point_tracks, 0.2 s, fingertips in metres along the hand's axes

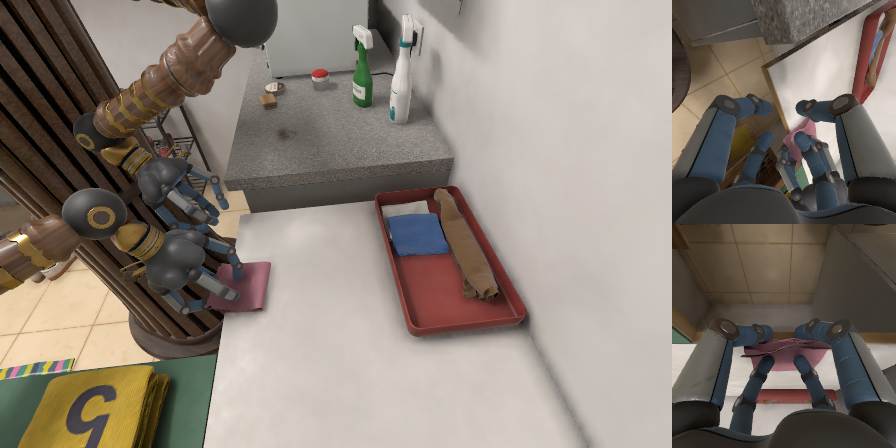R -246 141 685, 48 56 67, 54 -80 27, 51, tips 0 -36 179, 35 0 178, 0 35 179, -35 0 179. L -307 -21 769, 68 60 41, 66 -75 0, 54, tips 0 37 179, 37 0 178, 0 -37 179, -37 0 178. Base. Camera 1419, -5 -68 -74
0: (178.9, 261.1, 0.604)
1: (213.2, 300.9, 0.675)
2: (233.8, 273.3, 0.695)
3 thumb: (0.000, -0.036, 0.179)
4 index: (0.035, 0.000, 0.178)
5 middle: (0.000, 0.035, 0.179)
6 ring: (-0.035, 0.000, 0.179)
10: (167.3, 182.7, 0.719)
11: (221.1, 203.3, 0.769)
12: (201.3, 225.7, 0.769)
13 thumb: (0.000, 0.037, 0.179)
14 index: (0.037, 0.000, 0.178)
15 middle: (0.000, -0.037, 0.179)
16 ring: (-0.037, 0.000, 0.178)
base: (0.000, 0.000, 0.000)

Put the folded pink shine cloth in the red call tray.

0: (179.9, 260.1, 0.602)
1: (212.2, 300.7, 0.674)
2: (233.7, 273.2, 0.695)
3 thumb: (0.000, -0.036, 0.178)
4 index: (0.036, 0.000, 0.179)
5 middle: (0.000, 0.036, 0.178)
6 ring: (-0.036, 0.000, 0.178)
10: (167.0, 182.6, 0.719)
11: (220.8, 203.2, 0.769)
12: (201.0, 225.6, 0.769)
13 thumb: (0.000, 0.037, 0.178)
14 index: (0.037, 0.000, 0.179)
15 middle: (0.000, -0.037, 0.178)
16 ring: (-0.037, 0.000, 0.179)
base: (0.000, 0.000, 0.001)
